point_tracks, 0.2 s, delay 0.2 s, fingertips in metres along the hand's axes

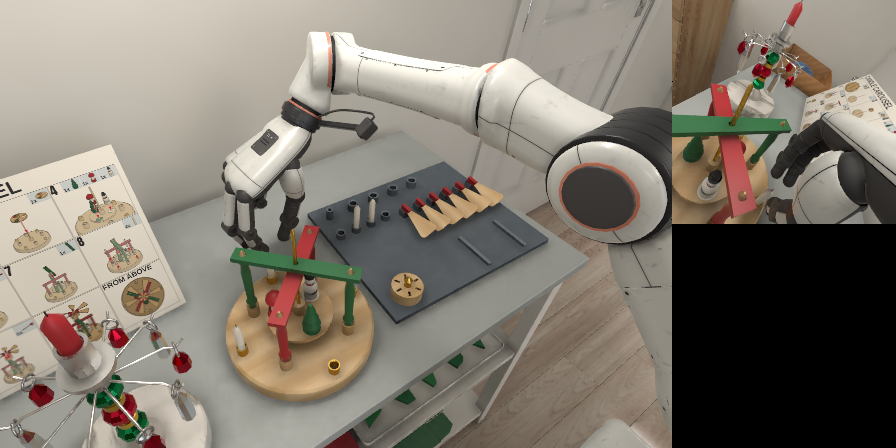R -109 22 718, -1 78 62, -82 35 -45, 24, tips 21 44 176, 34 89 178, 9 89 178, -14 57 94, -30 55 85. Base. Camera 644, 1 -73 -68
0: (263.5, 175.2, 0.643)
1: (281.6, 231.1, 0.728)
2: (258.3, 240.7, 0.708)
3 thumb: (0.021, 0.044, 0.176)
4 index: (0.034, 0.089, 0.178)
5 middle: (0.009, 0.089, 0.178)
6 ring: (-0.014, 0.057, 0.094)
7 little: (-0.030, 0.055, 0.085)
base: (0.000, 0.000, 0.000)

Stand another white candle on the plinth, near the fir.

0: (282.4, 152.0, 0.643)
1: (298.6, 212.6, 0.724)
2: (272.9, 217.4, 0.712)
3 thumb: (0.021, 0.043, 0.176)
